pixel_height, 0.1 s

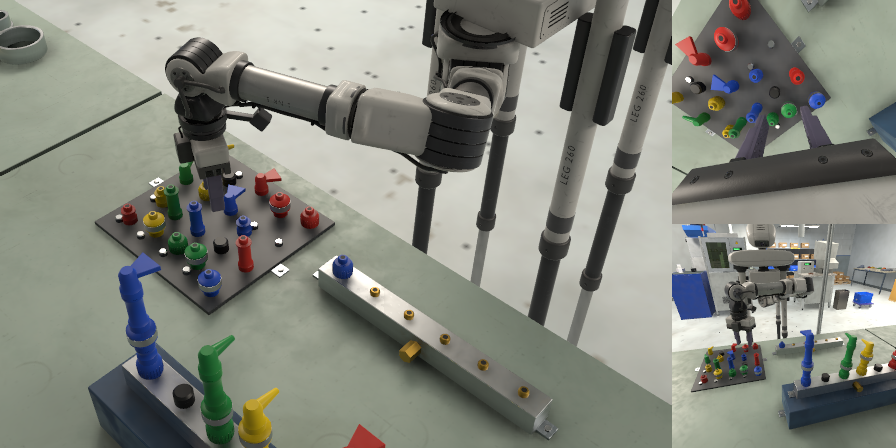R -190 822 972, 1 100 0, 31 -1 -95, 46. Base. Camera 966, 0 67 74, 100 0 0

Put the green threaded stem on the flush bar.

R185189137499516500500 B500500500
